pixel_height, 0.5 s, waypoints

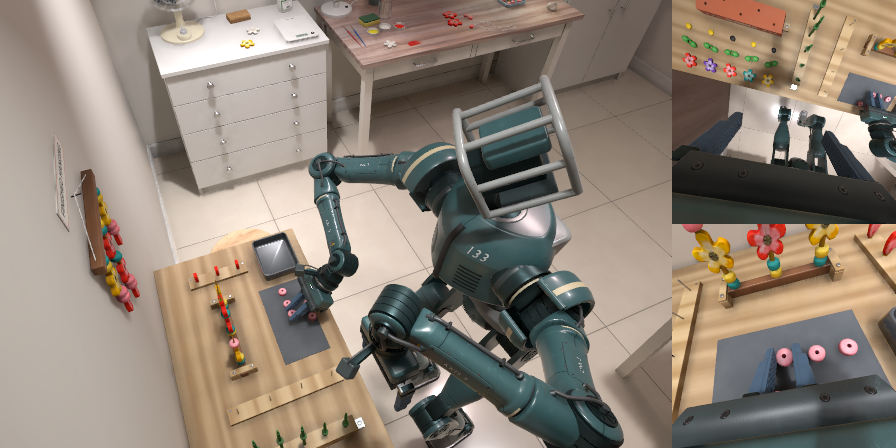R -113 1132 653, -65 71 -28, -39 1 92, 22. L 86 797 341, 0 100 0, -41 0 91, 110. Base. Camera 1165, 0 76 65, 100 0 0

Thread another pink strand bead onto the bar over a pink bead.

R269315110500500500494 L383372368 B500500500
